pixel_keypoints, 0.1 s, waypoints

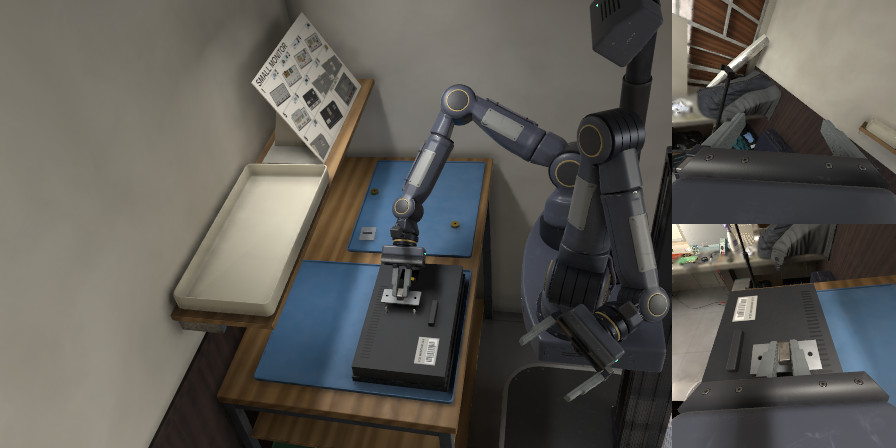R 169 179 1703, -11 97 -20, -95 -5 30, 17. L 378 252 1153, -85 49 -21, -53 -73 44, 110. Base. Camera 1370, -17 -74 -65

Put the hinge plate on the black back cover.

R567539495566606497558605494 L761659500686666500735757500 B500500500
